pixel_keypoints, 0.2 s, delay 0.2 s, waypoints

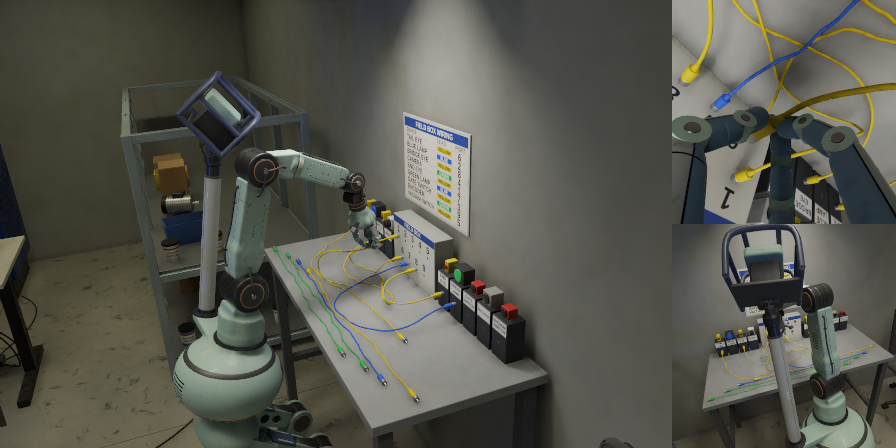R 116 71 1950, 27 84 47, -66 -19 73, 5, tips 0 -22 145, 3 0 144, -7 0 146. Base. Camera 937, -7 -93 -37

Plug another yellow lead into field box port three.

R543494489558543479548537493t500528484i466482466m538481463 B499500500
